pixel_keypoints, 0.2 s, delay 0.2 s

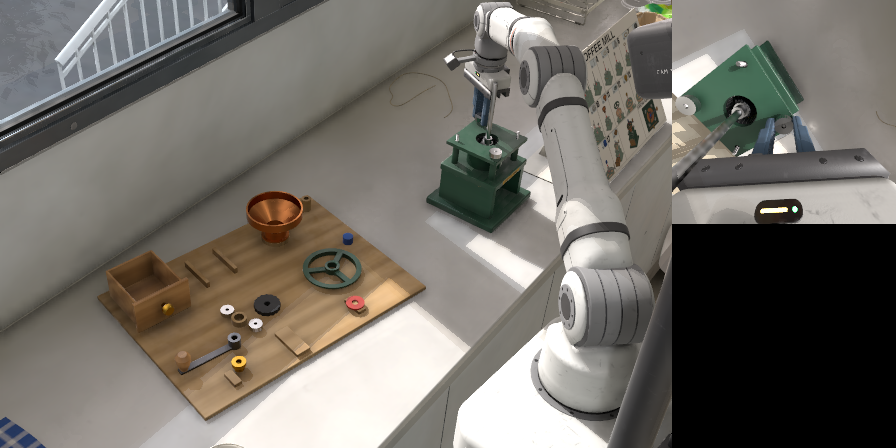R 315 -234 1946, -1 78 62, -39 -58 72, 25. Base. Camera 1233, 2 -77 -64

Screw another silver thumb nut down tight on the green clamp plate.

R649265499642342503646335495 B500500500
